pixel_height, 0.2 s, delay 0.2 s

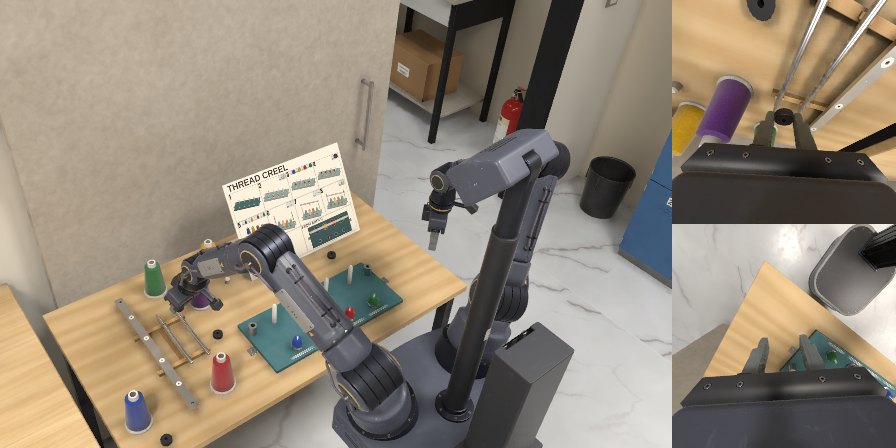R 363 1256 1445, 0 100 0, -20 0 -98, 44. L -335 1357 1244, -35 90 26, -60 0 -80, 27. Base. Camera 1436, 4 64 77, 100 -7 0

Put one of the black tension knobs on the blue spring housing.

R432239181 L189300106500492500486 B500500500
